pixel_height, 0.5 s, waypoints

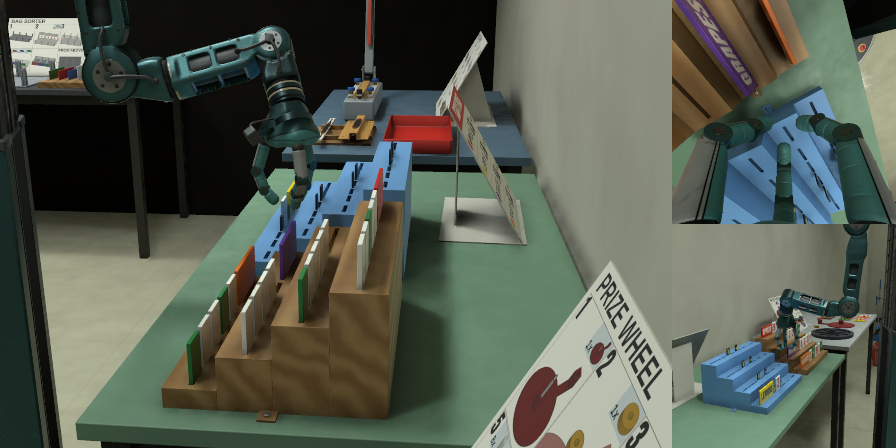R -81 376 1353, -2 100 3, -41 -4 91, 33, tips 0 -25 152, 22 13 153, -22 13 153. Base. Camera 519, 0 30 95, 100 1 0

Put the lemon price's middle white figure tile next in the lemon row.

R284226153492500499499t500501500i500500500m500500500 B500500500
